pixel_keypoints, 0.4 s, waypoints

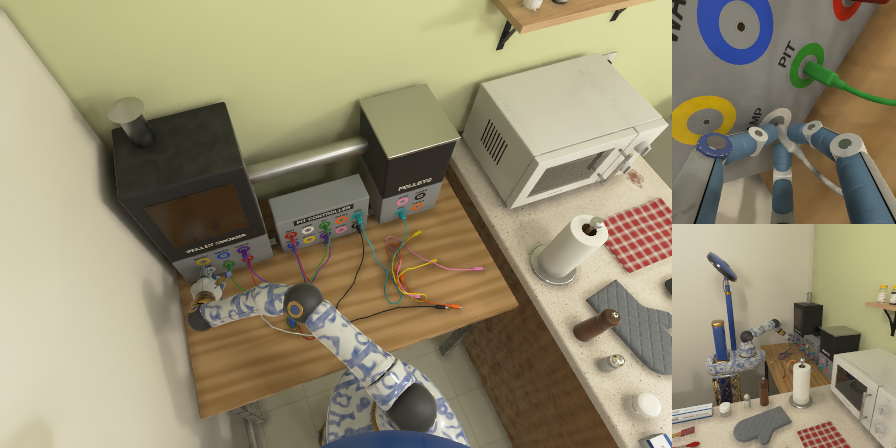R -414 172 1376, -19 -33 92, 18 91 36, 10, tips 0 -15 147, 12 5 146, -10 4 145. Base. Camera 1335, -1 -49 -87

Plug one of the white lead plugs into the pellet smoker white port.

R372600503373571503375579501t500500500i483496492m517496491 B500500500
